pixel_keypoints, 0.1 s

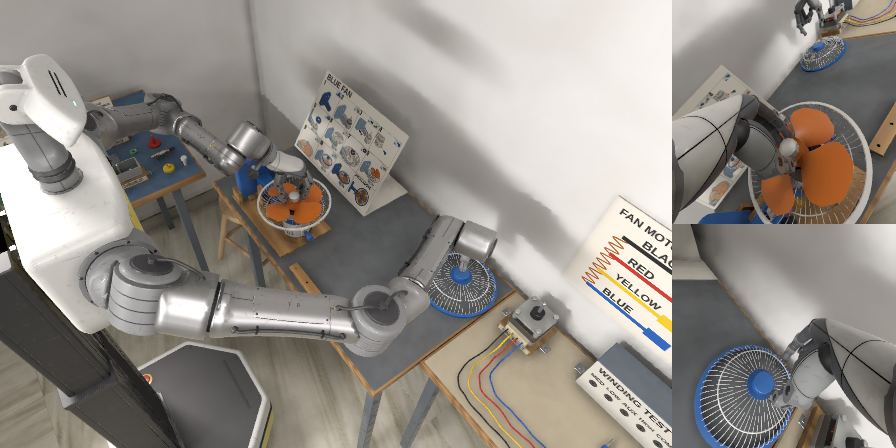R 355 92 1257, -1 63 78, 54 -65 54, 36, tips 13 15 134, 17 86 135, 7 47 80, -11 43 71. L -121 -86 1336, -2 64 76, -98 13 -13, 31, tips 15 -27 134, 25 -74 136, 6 -74 135, -11 -75 132. Base. Camera 1959, 1 -63 -77

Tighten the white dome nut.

R641508500627559502634541498t500500500i500500500m500500500r499500500 L455409498450458497464451501t501497500i500506500m500505500r500505500 B500500500
